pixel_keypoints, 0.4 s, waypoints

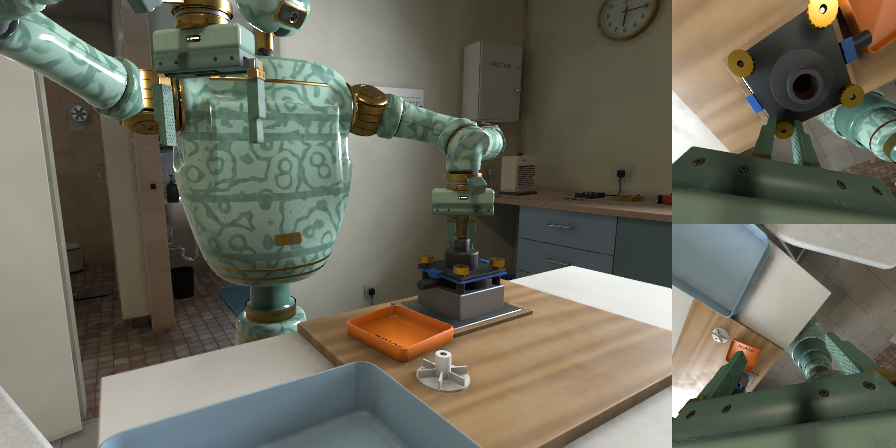R -155 -110 507, 2 99 16, -97 -2 23, 110. L 246 52 806, 2 99 16, -97 -2 24, 22. Base. Camera 309, -2 -99 -17

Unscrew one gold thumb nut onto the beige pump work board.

R369213501 L624446503618539483628535523 B500500500
